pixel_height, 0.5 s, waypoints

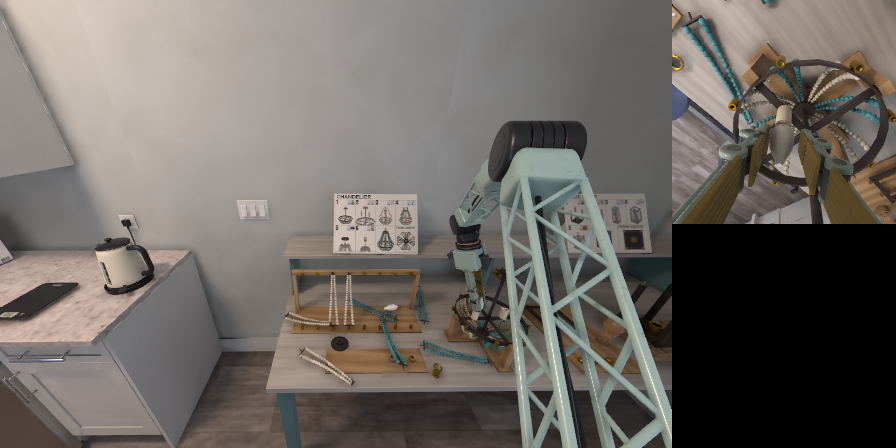R 591 683 708, 25 93 -28, 74 0 67, 42. Base. Camera 881, 0 42 91, 100 0 0

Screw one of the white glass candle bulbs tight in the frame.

R478301199501402499500 B500500500
